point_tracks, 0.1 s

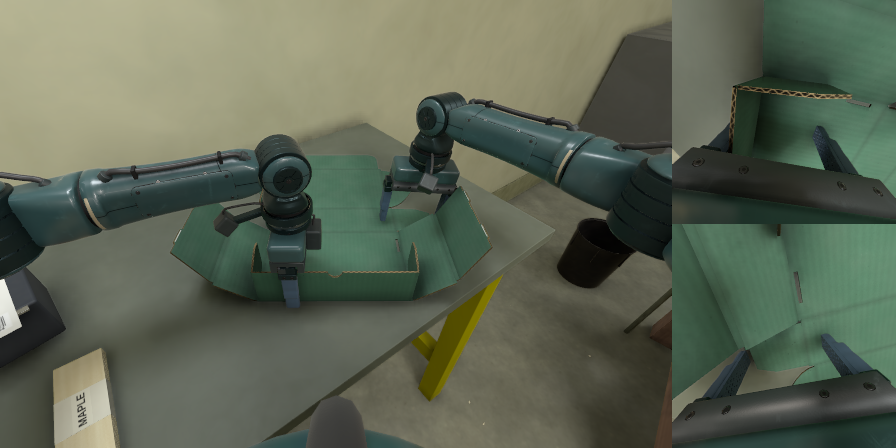R 149 -17 646, -8 74 67, -100 -6 -5, 100. L -67 86 532, 0 75 66, -1 -66 75, 85. Base. Head 0 42. Camera 433, 0 -75 -66
0: (425.6, 162.5, 0.566)
1: (439.0, 216.2, 0.649)
2: (380.0, 212.7, 0.643)
10: (287.8, 220.1, 0.453)
11: (297.2, 252.4, 0.572)
12: (291.6, 302.4, 0.493)
base: (0.000, 0.000, 0.000)
head: (0.001, 0.731)

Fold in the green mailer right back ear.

0: (424.0, 163.0, 0.571)
1: (437.3, 216.5, 0.654)
2: (378.7, 212.8, 0.647)
10: (289.1, 227.1, 0.471)
11: (297.7, 261.2, 0.586)
12: (291.4, 309.0, 0.502)
